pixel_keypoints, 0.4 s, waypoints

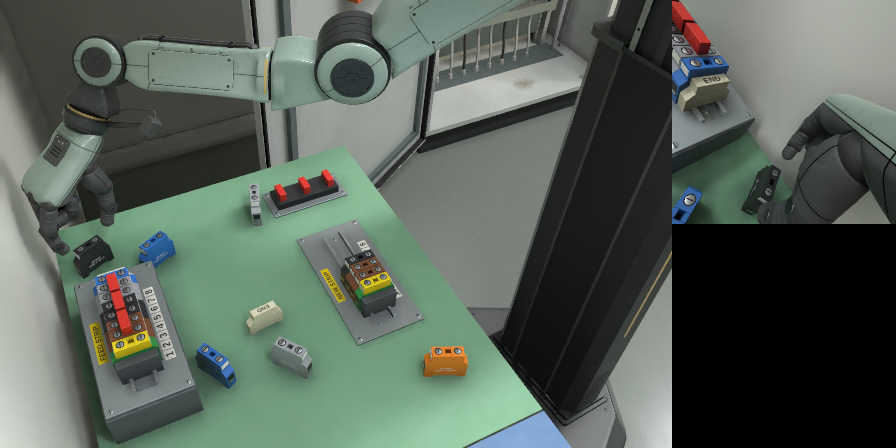R -384 11 981, 0 69 72, -66 54 -52, 37, tips 19 17 149, 19 95 150, 8 52 90, -14 49 80. Base. Camera 794, 0 -70 -72

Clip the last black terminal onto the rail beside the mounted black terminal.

R224423500265495501231528499t500500501m500500500r500500500
